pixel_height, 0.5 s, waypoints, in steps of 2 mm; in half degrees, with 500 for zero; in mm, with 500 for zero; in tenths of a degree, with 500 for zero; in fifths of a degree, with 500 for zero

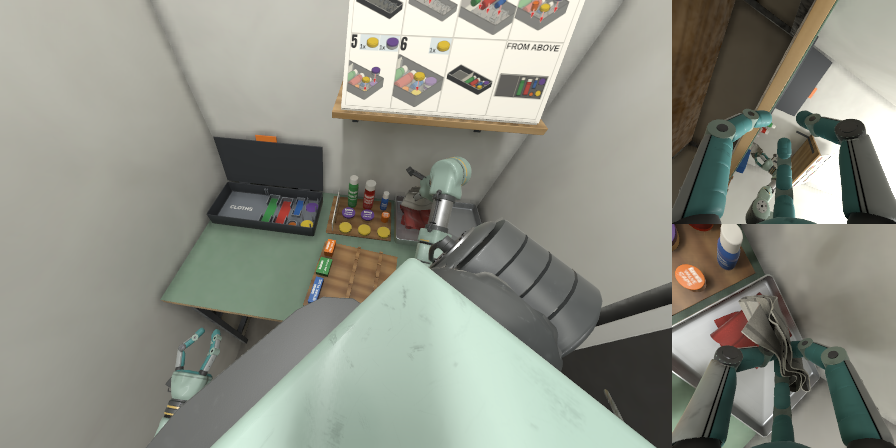R 322 592 596, 12 84 54, 89 -33 32, 3, tips 0 -10 142, 9 4 143, -10 2 143. L -361 726 159, 12 0 99, -87 -49 10, 33, tips 0 25 147, 21 -12 147, -22 -12 147. Base. Head -42 52. Camera 1538, 0 79 61, 100 0 0

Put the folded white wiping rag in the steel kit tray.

R425192472501512508511t500517489i474486480m526489480 L209335406500500500501t500500500i500500500m500500500 B500500500 E503500
